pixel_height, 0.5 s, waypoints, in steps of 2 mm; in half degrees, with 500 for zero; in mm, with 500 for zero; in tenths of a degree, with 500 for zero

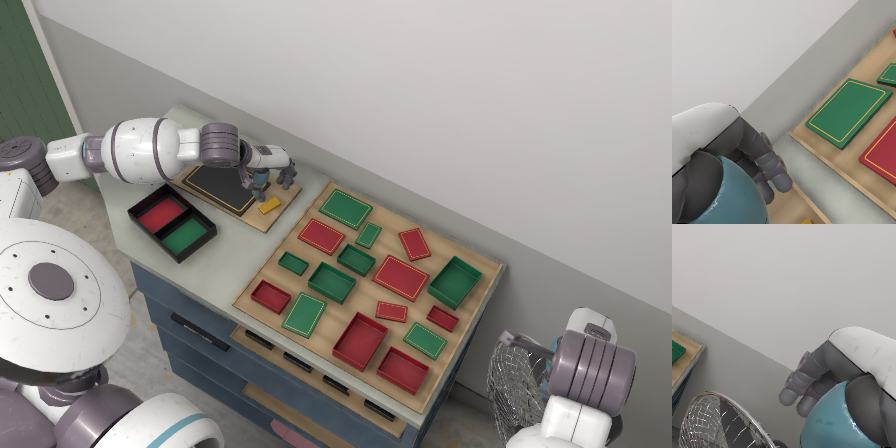R 372 950 419, 0 100 0, 61 0 79, 76, tips 22 10 153, 30 107 155, 6 106 155. L -119 1318 1041, -1 100 0, -76 -1 -64, 48, tips 21 -24 153, 30 -93 154, 6 -92 154. Base. Camera 2267, 2 81 58, 100 -3 0

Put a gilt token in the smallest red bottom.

R561364659500500500501t500500500i500500500m500500500 L269188470500500500501t500501500i500500500m500500500
